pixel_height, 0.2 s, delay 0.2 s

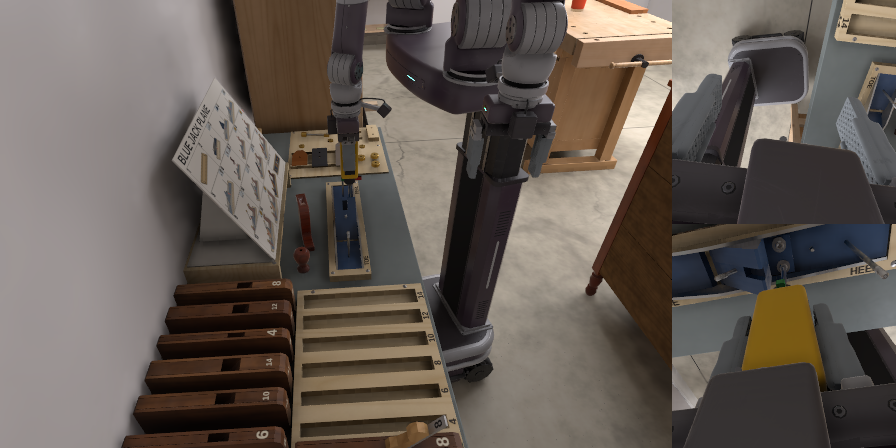R 6 538 937, 0 100 -1, -4 1 100, 46. L 267 393 637, -1 100 1, -100 -1 4, 94. Base. Camera 716, -3 62 79, 100 5 0

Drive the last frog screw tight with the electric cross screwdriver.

R348160175500501500490 L502167322 B500500500
